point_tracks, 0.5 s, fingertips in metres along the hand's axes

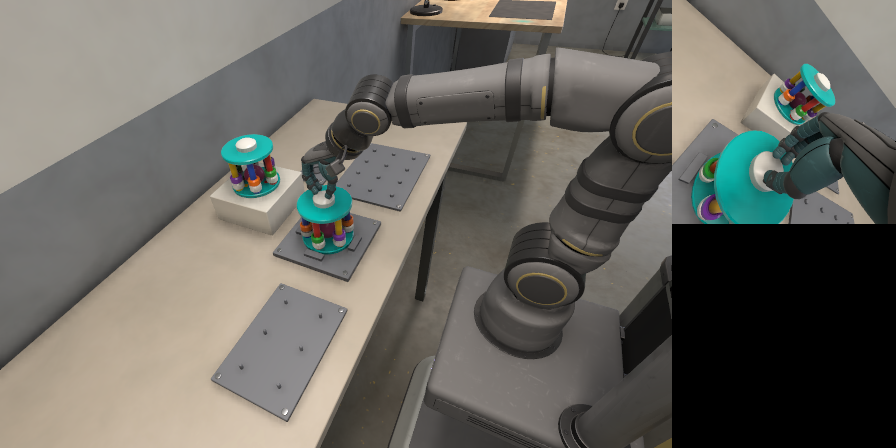R -26 -62 671, 7 73 69, -76 -40 50, 17, tips 13 25 104, 18 53 105, 4 55 105. Base. Camera 545, -7 -73 -68
0: (314.1, 131.9, 0.589)
1: (328.6, 193.4, 0.662)
2: (313.9, 186.3, 0.680)
3 thumb: (0.013, 0.025, 0.104)
4 index: (0.018, 0.053, 0.105)
5 middle: (0.004, 0.055, 0.105)
base: (0.000, 0.000, 0.000)

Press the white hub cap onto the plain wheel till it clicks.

0: (315.5, 139.3, 0.597)
1: (326.7, 197.8, 0.674)
2: (317.9, 193.5, 0.685)
3 thumb: (0.013, 0.029, 0.103)
4 index: (0.018, 0.052, 0.104)
5 middle: (0.004, 0.054, 0.105)
